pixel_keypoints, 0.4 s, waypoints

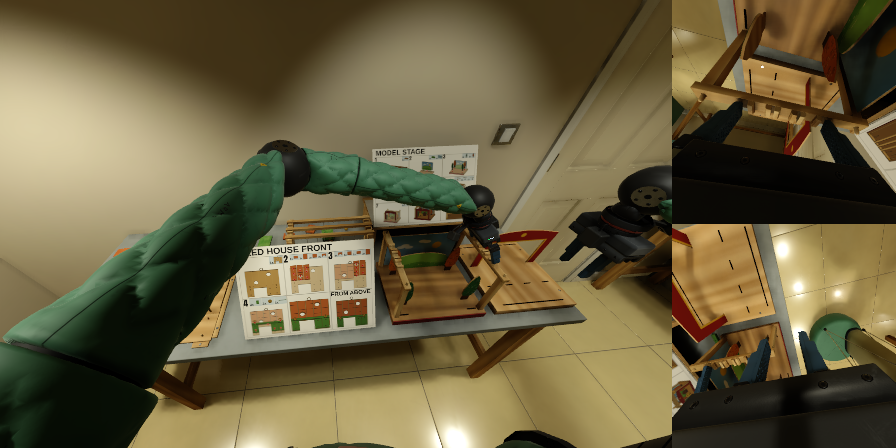R 577 98 538, 0 76 65, 9 65 -75, 40. L 475 70 720, 51 63 59, -9 -64 76, 110. Base. Camera 721, -1 -76 -65

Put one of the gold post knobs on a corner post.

R778504500727545500749574500 L638487477 B500500500
